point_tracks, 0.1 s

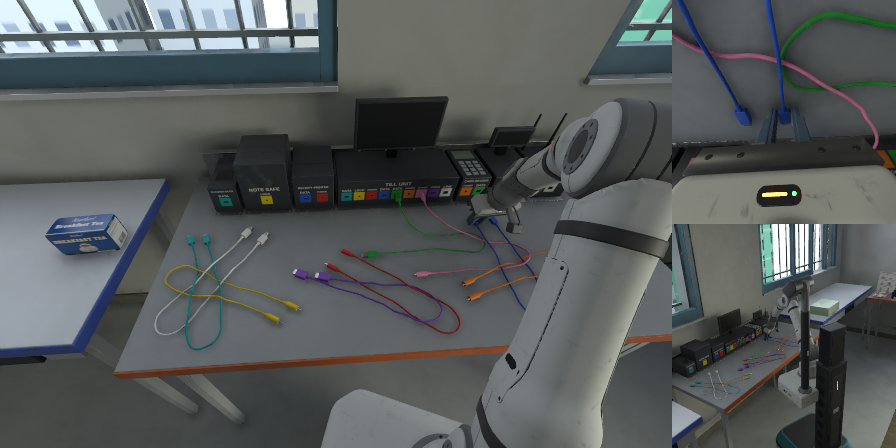R 405 -10 831, -4 41 91, -99 9 -9, 19. Base. Head 17 46. Camera 604, 0 -70 -72
0: (497.8, 199.5, 0.722)
1: (480.9, 218.8, 0.833)
2: (468.1, 220.0, 0.830)
base: (0.000, 0.000, 0.000)
head: (0.304, 0.800)

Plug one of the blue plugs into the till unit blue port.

0: (497.1, 199.8, 0.724)
1: (477.2, 219.5, 0.834)
2: (470.6, 220.1, 0.832)
